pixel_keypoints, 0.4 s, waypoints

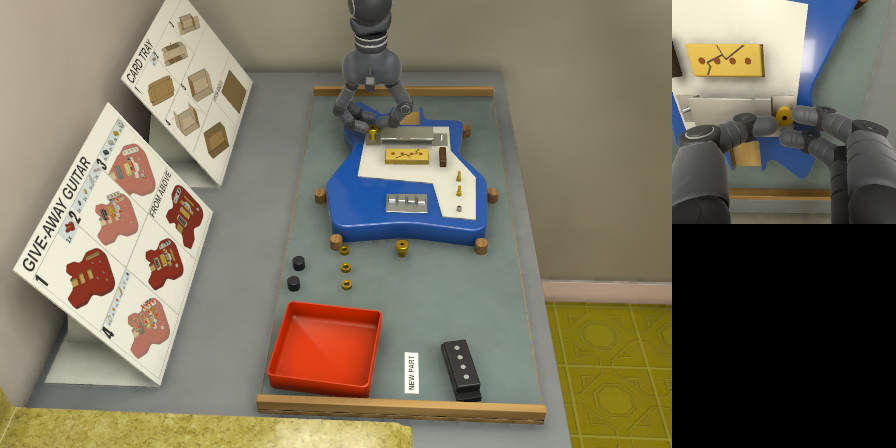R 74 -196 1451, 5 75 66, -99 -5 13, 8, tips 0 -19 158, 15 18 161, -15 5 157. Base. Camera 911, -5 -74 -67

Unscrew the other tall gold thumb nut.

R534276500540354501530353500t500510495i500489495m500497499 B500500500
